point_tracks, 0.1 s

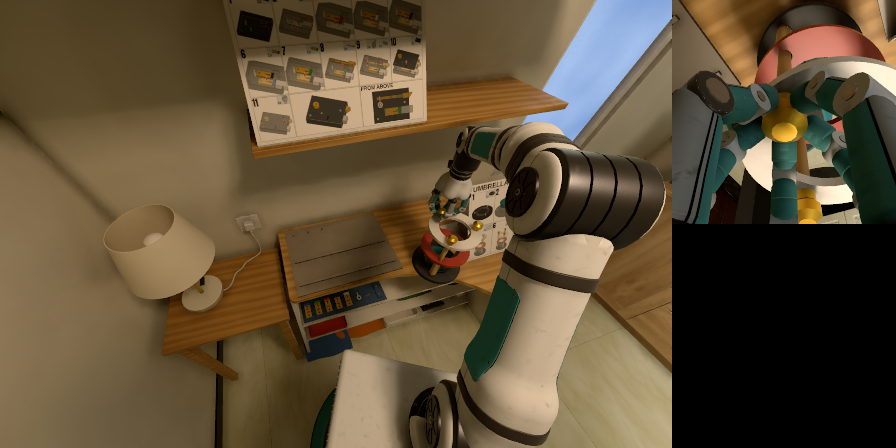R 353 -44 806, 0 65 76, 42 69 -59, 23, tips 0 -19 146, 19 -6 146, 11 16 146, -11 16 145, -18 -6 146. Camera 817, 0 -66 -75
0: (454.8, 181.6, 0.715)
1: (436.9, 205.7, 0.818)
2: (445.7, 214.1, 0.793)
3: (0.000, -0.019, 0.146)
4: (0.019, -0.006, 0.146)
5: (0.011, 0.016, 0.146)
6: (-0.011, 0.016, 0.145)
7: (-0.018, -0.006, 0.146)

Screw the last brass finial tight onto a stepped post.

0: (455.2, 180.9, 0.714)
1: (440.3, 206.1, 0.814)
2: (443.0, 212.7, 0.794)
3: (0.000, -0.020, 0.146)
4: (0.019, -0.006, 0.147)
5: (0.010, 0.016, 0.146)
6: (-0.011, 0.016, 0.146)
7: (-0.018, -0.006, 0.147)
